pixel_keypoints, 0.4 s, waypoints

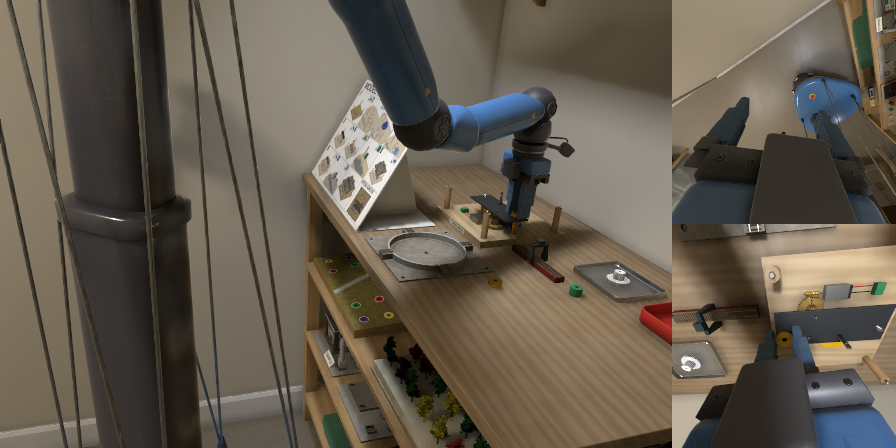R 391 -30 1223, -4 92 39, -39 -37 84, 24. L -493 -170 1360, -4 92 39, 91 19 -36, 94. Base. Camera 1367, 4 -92 -39

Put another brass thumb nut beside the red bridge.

R689397499688484496672471502 L289317500 B500500501
